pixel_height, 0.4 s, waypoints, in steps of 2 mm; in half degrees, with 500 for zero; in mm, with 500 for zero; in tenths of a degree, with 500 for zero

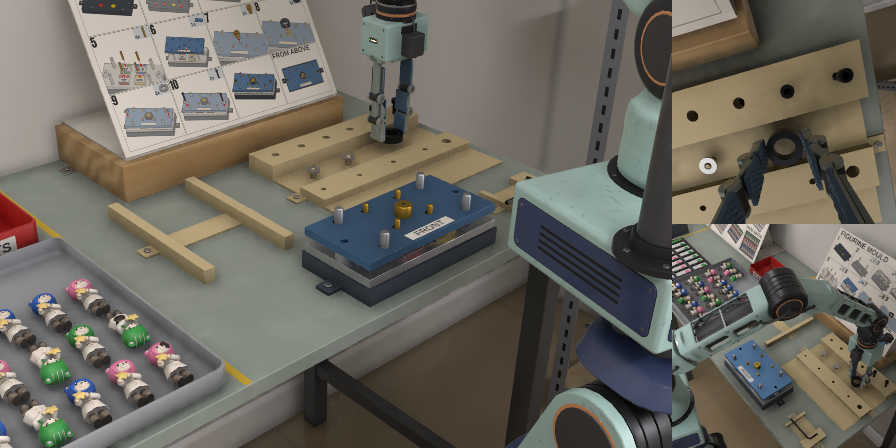R 100 589 1431, 0 100 1, 74 0 68, 41. Base. Camera 1436, 1 48 88, 100 -2 0

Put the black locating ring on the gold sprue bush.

R394128448500500500491 B500500500
